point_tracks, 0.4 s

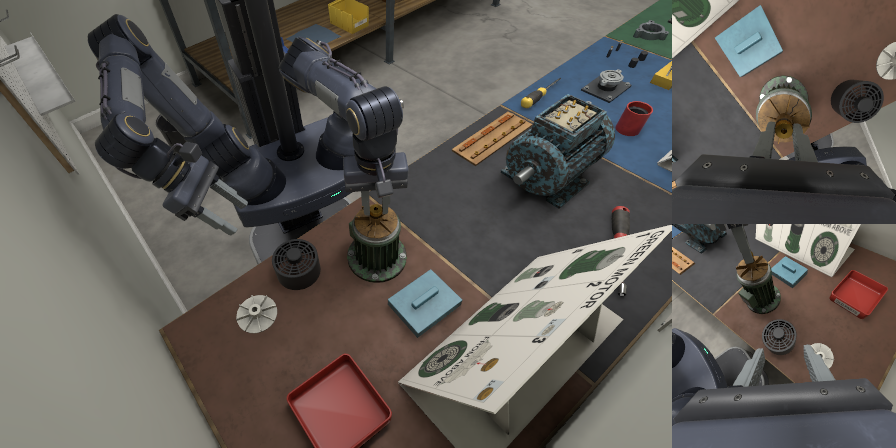R -194 -16 784, 68 53 50, -17 78 -60, 56. L 79 -33 809, 9 62 78, -100 7 5, 25. Base. Camera 795, -9 -62 -78
0: (178.9, 177.6, 0.723)
1: (239.7, 199.7, 0.806)
2: (227.2, 230.1, 0.761)
10: (374.2, 161.7, 0.716)
11: (363.5, 207.1, 0.811)
12: (386.2, 205.5, 0.808)
base: (0.000, 0.000, 0.000)

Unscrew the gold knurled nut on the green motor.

0: (178.8, 177.5, 0.723)
1: (239.6, 199.6, 0.806)
2: (227.1, 230.1, 0.761)
10: (373.6, 160.5, 0.713)
11: (365.9, 207.3, 0.806)
12: (383.0, 203.3, 0.808)
